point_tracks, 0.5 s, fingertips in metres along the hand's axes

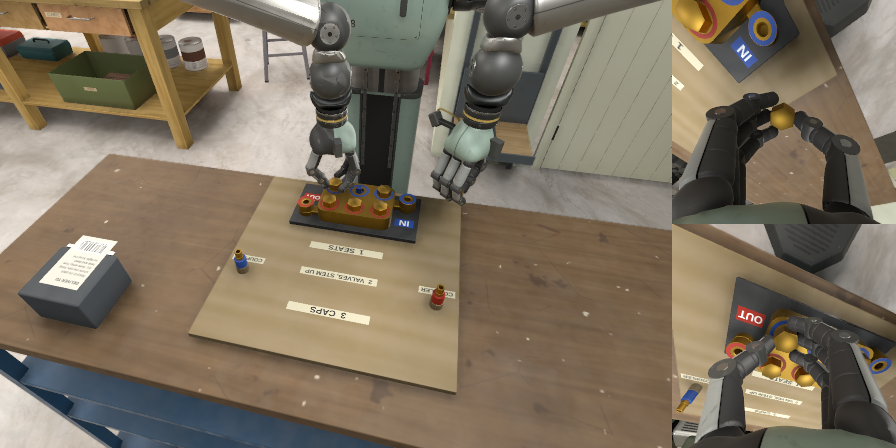R -4 -95 856, 2 70 71, 98 -17 14, 23, tips 0 -19 144, 23 12 145, 0 22 147, -23 12 146. L 236 -67 764, -4 73 68, 80 -39 46, 23, tips 0 19 145, 23 -15 145, 0 -21 147, -23 -13 145. Base. Camera 618, -2 -70 -71
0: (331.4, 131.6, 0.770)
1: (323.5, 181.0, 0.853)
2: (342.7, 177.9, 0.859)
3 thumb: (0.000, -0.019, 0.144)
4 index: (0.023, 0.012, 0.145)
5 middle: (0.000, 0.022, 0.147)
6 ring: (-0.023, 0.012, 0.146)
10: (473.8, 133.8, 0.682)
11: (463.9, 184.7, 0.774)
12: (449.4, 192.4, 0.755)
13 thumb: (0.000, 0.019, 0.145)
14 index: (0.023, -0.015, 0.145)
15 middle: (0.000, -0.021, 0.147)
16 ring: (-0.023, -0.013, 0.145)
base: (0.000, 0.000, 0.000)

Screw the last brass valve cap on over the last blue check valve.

0: (332.4, 131.1, 0.770)
1: (323.3, 179.5, 0.855)
2: (344.6, 178.4, 0.856)
3 thumb: (0.000, -0.021, 0.144)
4 index: (0.023, 0.014, 0.145)
5 middle: (0.000, 0.024, 0.147)
6 ring: (-0.023, 0.014, 0.146)
10: (473.8, 133.4, 0.682)
11: (461.4, 185.8, 0.770)
12: (452.0, 190.8, 0.758)
13 thumb: (0.000, 0.014, 0.142)
14 index: (0.023, -0.016, 0.145)
15 middle: (0.000, -0.012, 0.144)
